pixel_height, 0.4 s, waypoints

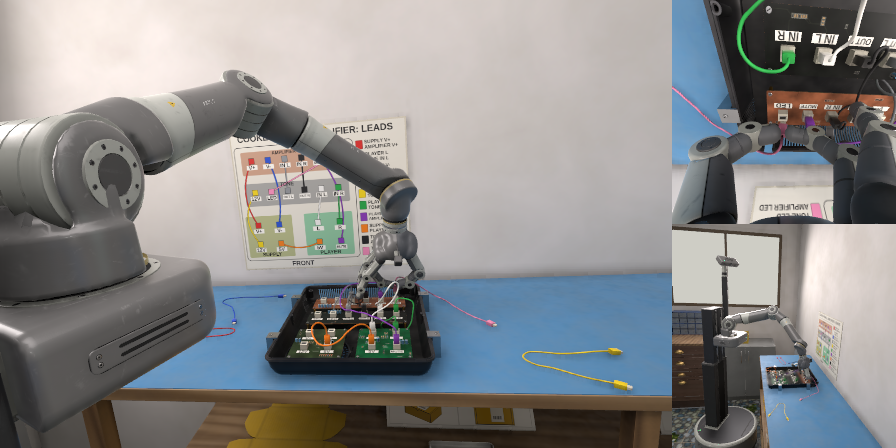R 129 370 948, -1 97 25, -99 -4 12, 4, tips 0 -16 159, 30 94 176, 0 11 161, -30 95 176. Base. Camera 437, -2 19 98, 100 8 0

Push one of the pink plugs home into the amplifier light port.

R394288059500500500496t500508496i500500500m500491495r500500501 B500500501
